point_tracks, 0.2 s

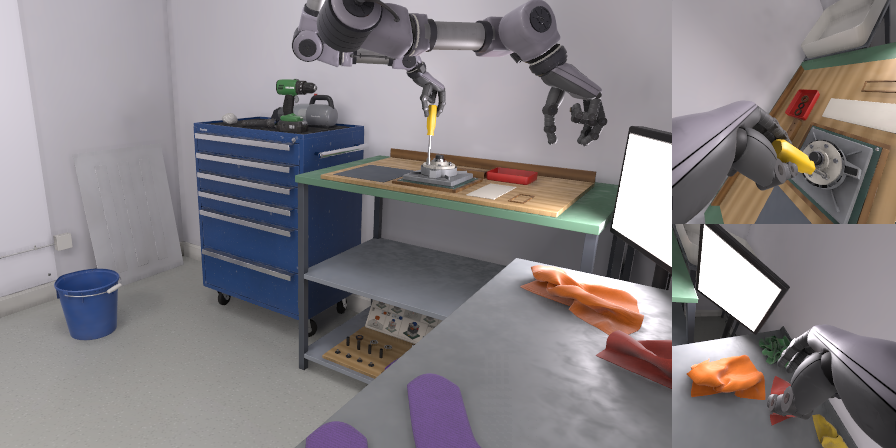R 439 -164 1003, -2 96 28, 100 2 -2, 41, tips 15 19 124, 23 75 126, 5 75 125, -11 40 66, -27 38 59. L 320 -372 1777, -2 94 33, -92 11 -38, 19, tips 15 -29 124, 22 -64 125, 5 -61 125, -12 -43 56, -28 -40 50. Base. Camera 1243, 1 -96 -29
0: (576.8, 70.1, 0.968)
1: (551.1, 135.9, 1.003)
2: (583.9, 136.5, 1.002)
3: (0.015, 0.019, 0.124)
4: (0.023, 0.075, 0.126)
5: (0.005, 0.075, 0.125)
6: (-0.011, 0.040, 0.066)
7: (-0.027, 0.038, 0.059)
10: (433.7, 74.6, 1.737)
11: (425.8, 111.9, 1.770)
12: (435.7, 111.5, 1.784)
13: (0.015, -0.029, 0.124)
14: (0.022, -0.064, 0.125)
15: (0.005, -0.061, 0.125)
16: (-0.012, -0.043, 0.056)
17: (-0.028, -0.040, 0.050)
base: (0.000, 0.000, 0.000)

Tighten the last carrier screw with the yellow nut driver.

0: (576.9, 70.1, 0.968)
1: (551.1, 135.9, 1.003)
2: (584.0, 136.6, 1.002)
3: (0.014, 0.018, 0.125)
5: (0.005, 0.076, 0.125)
7: (-0.027, 0.037, 0.059)
10: (433.5, 74.6, 1.737)
11: (427.5, 111.8, 1.774)
12: (434.2, 111.6, 1.780)
13: (0.021, -0.065, 0.108)
14: (0.020, -0.039, 0.114)
15: (0.005, -0.049, 0.119)
